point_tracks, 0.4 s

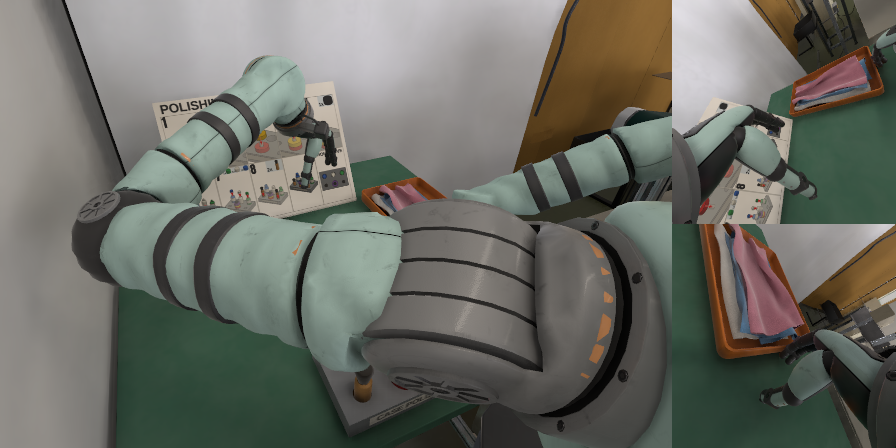R 252 71 775, 0 82 57, 47 -50 72, 50, tips 13 8 104, 17 71 105, 4 71 105. L -30 -96 705, 1 81 58, -46 52 -72, 81, tips 12 11 103, 18 -88 105, 3 -89 106. Base. Camera 532, 0 -82 -58
0: (473.1, 208.1, 0.706)
1: (456.5, 269.0, 0.749)
2: (464.9, 249.1, 0.800)
3: (0.013, 0.008, 0.104)
4: (0.017, 0.071, 0.105)
5: (0.004, 0.071, 0.105)
10: (316.1, 105.1, 0.636)
11: (304.0, 182.6, 0.669)
12: (331.3, 159.4, 0.742)
13: (0.012, 0.011, 0.103)
14: (0.018, -0.088, 0.105)
15: (0.003, -0.089, 0.106)
base: (0.000, 0.000, 0.000)

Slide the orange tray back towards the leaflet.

0: (467.1, 204.0, 0.719)
1: (450.9, 264.2, 0.762)
2: (459.6, 244.5, 0.814)
4: (0.018, 0.073, 0.105)
10: (315.9, 105.2, 0.636)
11: (303.8, 182.6, 0.669)
12: (331.1, 159.4, 0.742)
14: (0.018, -0.089, 0.104)
base: (0.000, 0.000, -0.001)
